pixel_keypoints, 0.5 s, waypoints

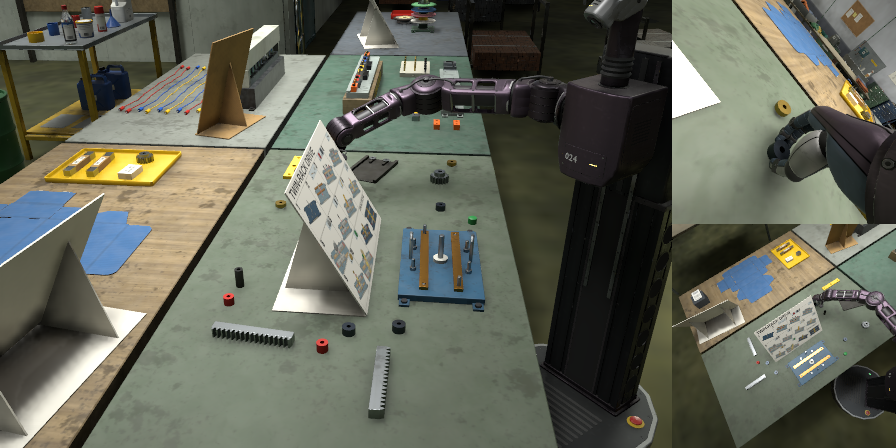R -79 -74 1713, 2 89 47, -99 8 -10, 18, tips 12 25 104, 20 56 105, 5 55 104, -8 34 53, -17 33 48. Base. Camera 739, -2 -89 -46

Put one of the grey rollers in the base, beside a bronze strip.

R473352479479416479470416479t502505499i499494499m500498500r499500496l500500496 B500500500
